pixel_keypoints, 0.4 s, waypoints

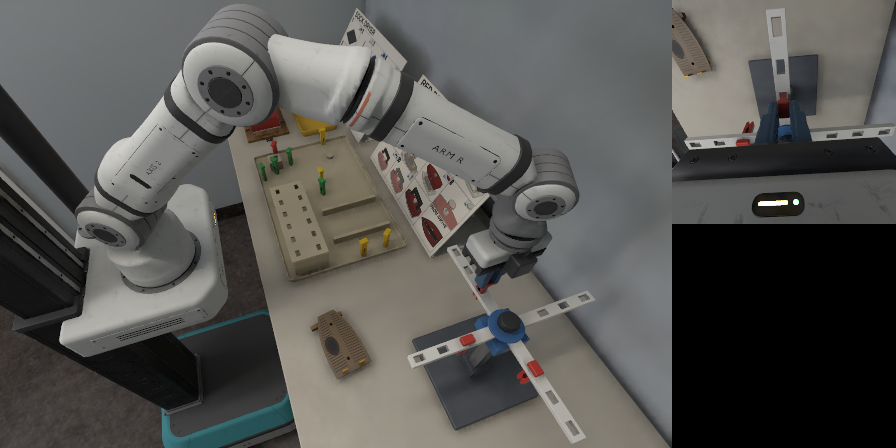R 257 92 613, 4 62 78, 95 -28 17, 13. Base. Camera 811, -4 -62 -78

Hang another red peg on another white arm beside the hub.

R667532538641593535651588531 B500500500
